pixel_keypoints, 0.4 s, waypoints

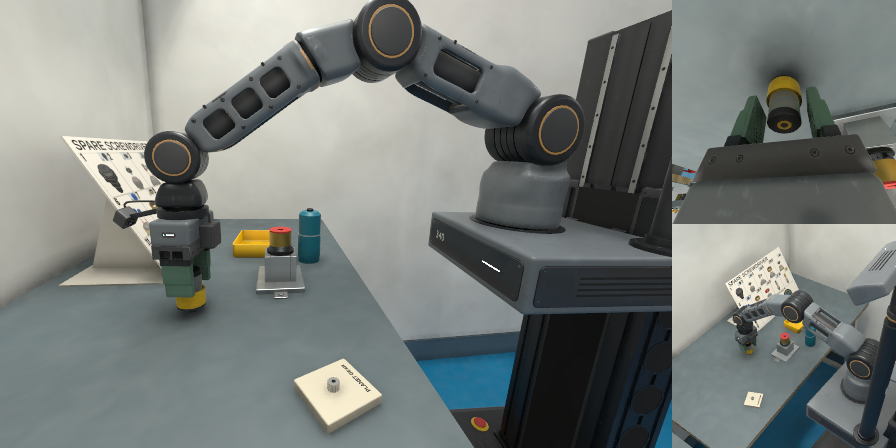R -230 88 478, -3 97 23, -3 -23 97, 52. Base. Camera 259, 4 -97 -23

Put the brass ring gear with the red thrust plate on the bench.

R349424489344554480366529498
